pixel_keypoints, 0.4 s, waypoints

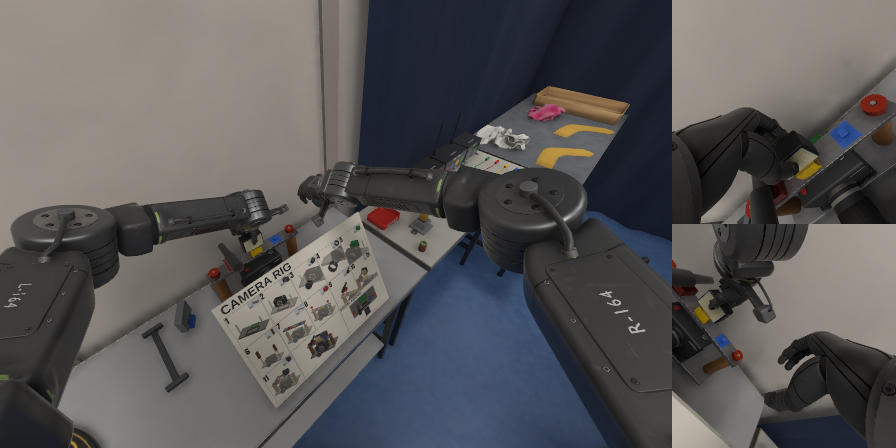R -55 -49 696, 4 42 91, -74 -60 31, 40, tips 13 13 105, 20 66 105, 5 66 106, -8 34 56, -18 33 50. L -240 39 767, -2 73 69, 66 53 -54, 20, tips 11 -22 104, 19 -55 105, 3 -55 105, -9 -36 47, -18 -35 43. Base. Camera 1555, 0 -72 -70

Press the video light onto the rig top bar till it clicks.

R472430500t500500500i501500500m500500500r500500500l500500500 L407477514418528518414521507t509451465i497527486m501529482r500501500l500500500
